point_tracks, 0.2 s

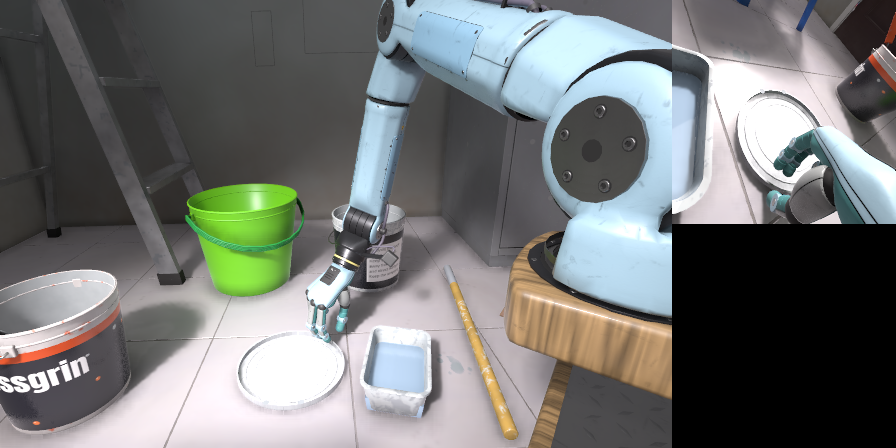R -8 224 790, 4 93 36, -77 26 -58, 24, tips 15 27 124, 24 67 125, 6 67 125, -10 40 66, -21 39 60. Camera 517, -2 -94 -34
0: (328.2, 279.1, 0.747)
1: (339.1, 324.6, 0.803)
2: (322.8, 333.4, 0.777)
3: (0.015, 0.027, 0.124)
4: (0.024, 0.067, 0.125)
5: (0.006, 0.067, 0.125)
6: (-0.010, 0.040, 0.066)
7: (-0.021, 0.039, 0.060)

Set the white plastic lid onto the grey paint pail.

0: (328.8, 287.6, 0.754)
1: (339.7, 332.0, 0.810)
2: (323.4, 341.1, 0.784)
4: (0.024, 0.067, 0.126)
5: (0.006, 0.067, 0.126)
6: (-0.010, 0.041, 0.066)
7: (-0.021, 0.039, 0.059)
